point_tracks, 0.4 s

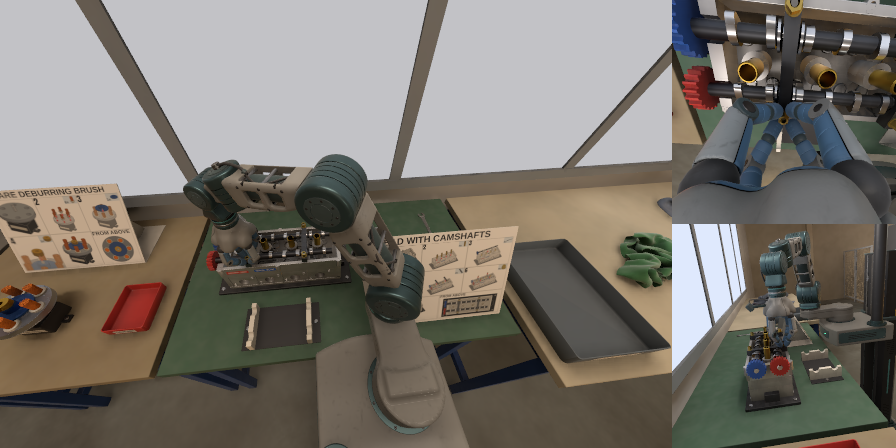R -267 98 671, 0 66 75, 83 42 -37, 13, tips 0 -15 158, 16 0 159, 0 16 158, -16 0 158. Base. Head -6 49. Camera 744, 0 -66 -75
0: (231.7, 230.3, 0.580)
1: (242.1, 253.2, 0.677)
2: (249.5, 258.4, 0.664)
3: (0.000, -0.015, 0.158)
4: (0.016, 0.000, 0.159)
5: (0.000, 0.016, 0.158)
6: (-0.016, 0.000, 0.158)
base: (0.000, 0.000, 0.000)
head: (-0.101, 0.850)

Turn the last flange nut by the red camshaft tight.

0: (231.7, 230.6, 0.581)
1: (243.4, 254.3, 0.675)
2: (247.7, 257.7, 0.668)
3: (0.000, 0.012, 0.139)
4: (-0.027, 0.000, 0.125)
5: (0.000, -0.025, 0.125)
6: (0.024, 0.000, 0.126)
head: (-0.104, 0.850)
